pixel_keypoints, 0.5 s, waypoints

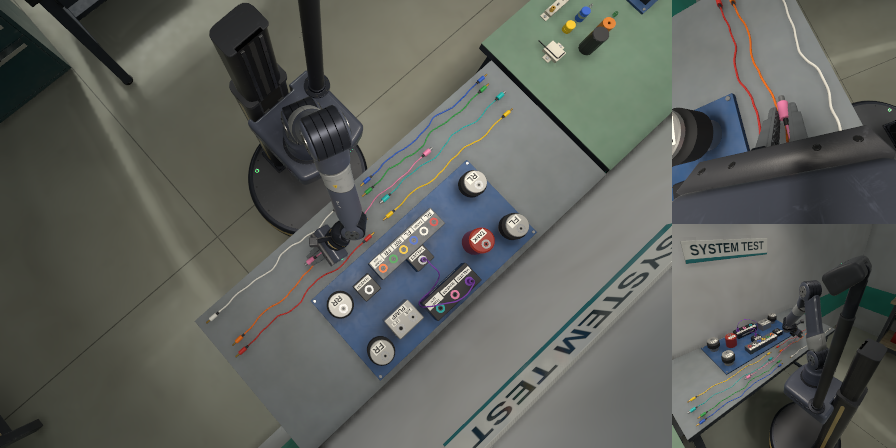R -72 108 1303, -53 47 70, -57 -81 12, 15. Base. Camera 1370, 0 -14 -99

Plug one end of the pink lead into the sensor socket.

R501559384496571420494561419 B500500500
